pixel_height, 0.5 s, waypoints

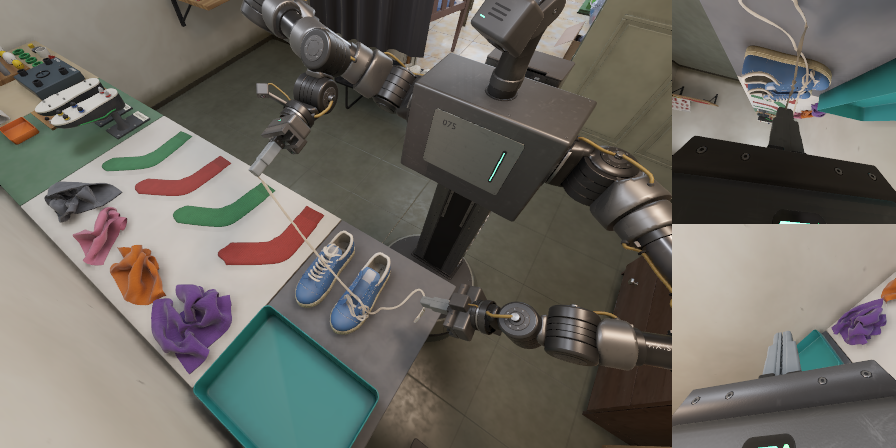R -177 447 442, -56 26 -78, -57 56 60, 1. L 188 741 269, -69 58 44, -54 0 -84, 0. Base. Camera 920, -4 83 56, 100 4 0

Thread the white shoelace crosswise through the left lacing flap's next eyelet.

R256168473500500500499 L394332091495456485501 B500500500
